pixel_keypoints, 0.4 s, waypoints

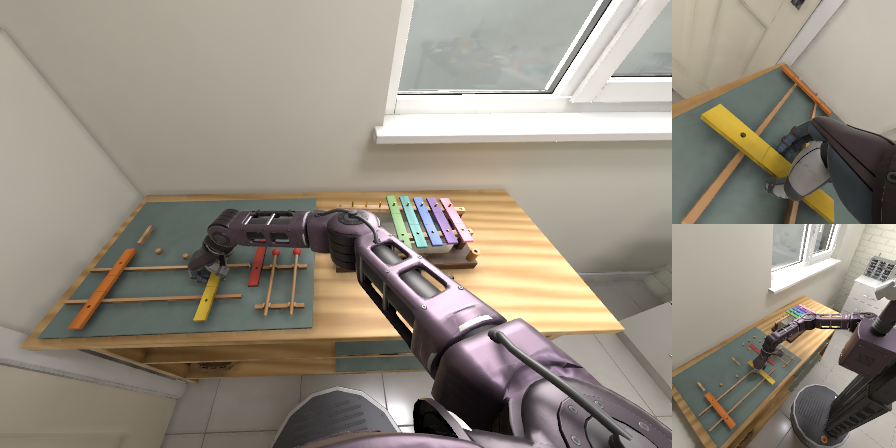R -317 139 581, 0 68 73, -100 2 -3, 33, tips 13 17 104, 20 62 105, 5 62 105, -8 33 55, -18 33 50. Base. Head -13 47. Camera 554, 0 -68 -73

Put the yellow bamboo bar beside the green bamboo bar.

R356539501384579501372579502t500505500i500495500m500495500r500500500l501500499 E500500
